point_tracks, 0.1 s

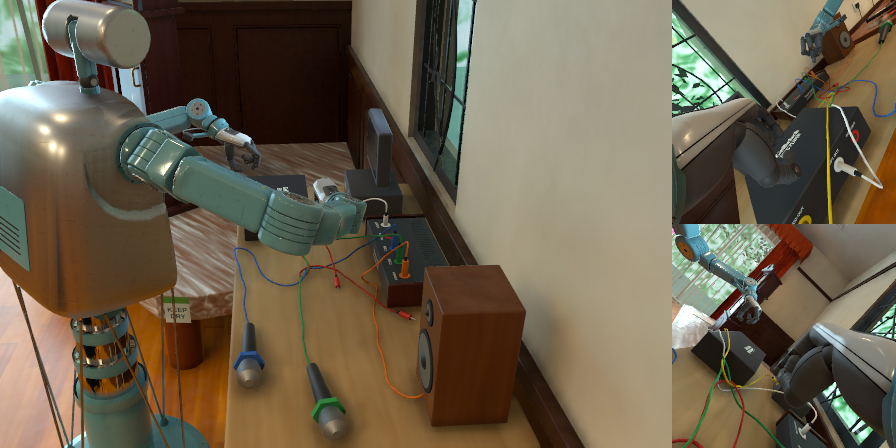R -40 -37 1574, -16 39 91, -18 -91 36, 0, tips 21 44 80, 18 46 124, 6 44 74. L -247 -146 1852, 29 93 21, -87 17 47, 14, tips 17 -27 107, 17 -68 108, 7 -43 74. Base. Camera 862, 1 -89 -46
0: (325.7, 185.2, 1.465)
1: (319.0, 211.2, 1.570)
2: (317.6, 203.6, 1.577)
3: (0.021, 0.044, 0.080)
4: (0.018, 0.046, 0.124)
5: (0.006, 0.044, 0.074)
10: (233.5, 130.1, 1.826)
11: (242.6, 172.3, 1.860)
12: (252.3, 169.9, 1.843)
13: (0.017, -0.027, 0.107)
14: (0.017, -0.068, 0.108)
15: (0.007, -0.043, 0.074)
base: (0.000, 0.000, 0.000)

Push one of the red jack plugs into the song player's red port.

0: (325.7, 185.2, 1.465)
1: (319.0, 211.2, 1.570)
2: (317.6, 203.7, 1.577)
3: (0.021, 0.044, 0.081)
4: (0.017, 0.048, 0.124)
10: (234.5, 130.3, 1.822)
11: (244.0, 172.5, 1.857)
12: (253.5, 170.1, 1.840)
13: (0.017, -0.026, 0.107)
14: (0.018, -0.068, 0.108)
